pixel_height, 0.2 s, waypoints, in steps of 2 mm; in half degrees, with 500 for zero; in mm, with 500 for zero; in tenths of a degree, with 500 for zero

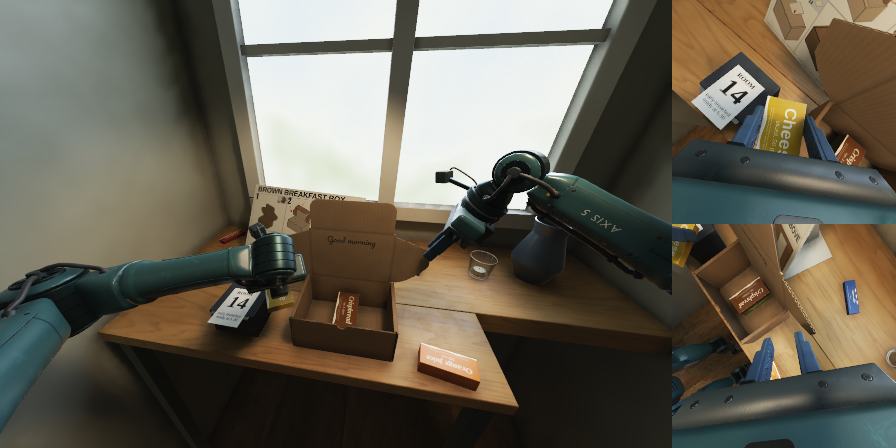R 209 271 403, -36 89 28, 54 -5 84, 30. L -140 364 404, -22 77 60, 93 0 36, 54. Base. Camera 1430, 0 46 89, 100 0 0

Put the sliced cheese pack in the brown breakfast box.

R434244582497482498500 L299281531500520499492 B500500500
